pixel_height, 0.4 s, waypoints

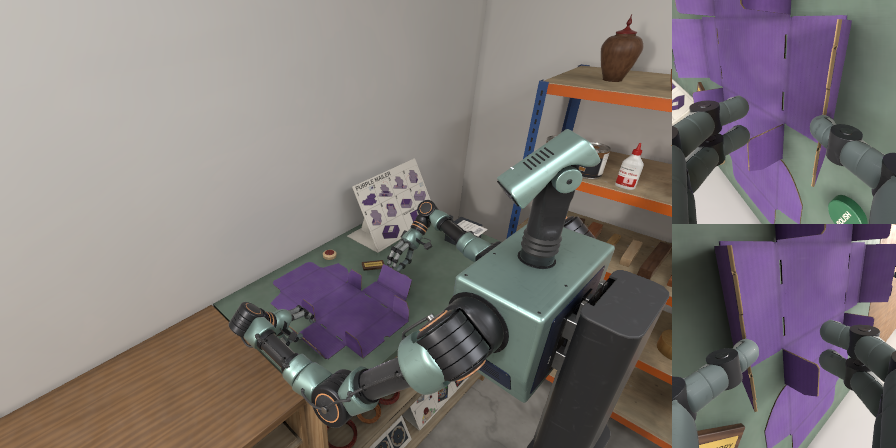R 186 906 1205, -55 66 -51, -48 -75 -45, 43, tips 0 -27 144, 12 33 146, -12 33 146. L -136 907 907, 54 66 51, -49 75 -45, 43, tips 0 27 144, 12 -32 147, -12 -32 147. Base. Camera 1008, -2 51 86, 100 4 0

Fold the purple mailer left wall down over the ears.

R395260126498500501506t500493501i500500500m500500500 L302320126501500497506t500506502 B500500500
